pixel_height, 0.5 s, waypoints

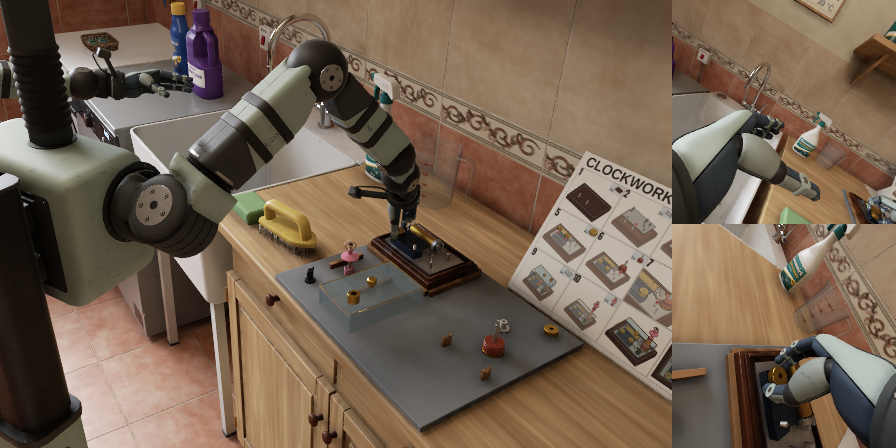R 147 690 1148, 0 100 0, 30 0 96, 30, tips 13 18 105, 20 61 106, 5 61 106, -8 33 55. L -342 490 1414, 93 15 -33, -33 0 -94, 81, tips 13 10 103, 18 -89 104, 3 -89 105, -11 -90 102. Base. Camera 761, 2 51 86, 100 -3 0

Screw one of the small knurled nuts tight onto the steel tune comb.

R397230071500394501499t499501499i501500500m500501499r500500500 L176087271 B499500500
